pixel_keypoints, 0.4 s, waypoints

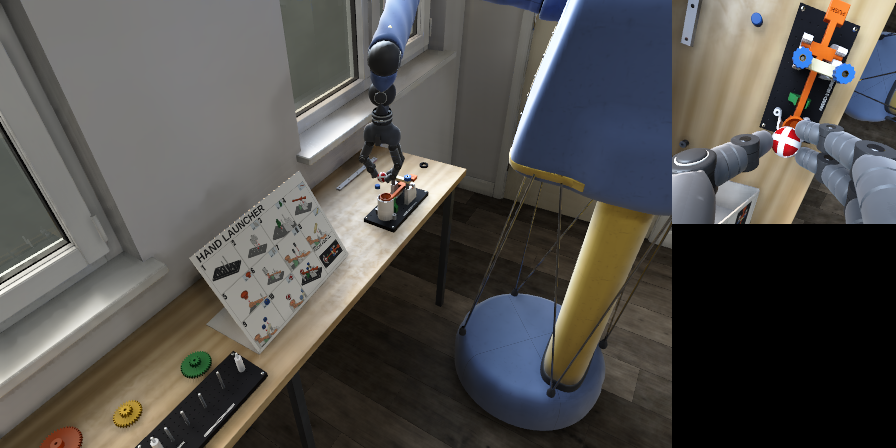R 144 -160 1424, 6 78 62, 94 17 -30, 22, tips 0 -23 176, 15 21 177, -15 23 178. Base. Camera 1701, -8 -78 -62

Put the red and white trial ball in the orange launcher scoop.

R547389505543439502552439506t500507498i500496499m500493498 B500500500
